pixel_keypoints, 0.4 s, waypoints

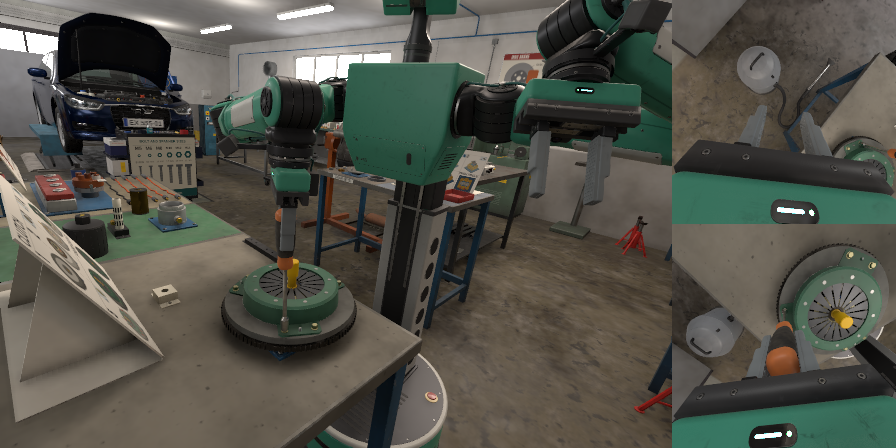R -83 24 545, -10 94 33, -25 -34 91, 29. L 256 -39 370, -20 97 -16, -96 -16 22, 45. Base. Camera 445, 9 -94 -33

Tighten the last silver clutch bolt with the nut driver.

R453412504447522529450516482 L736303500 B500500500
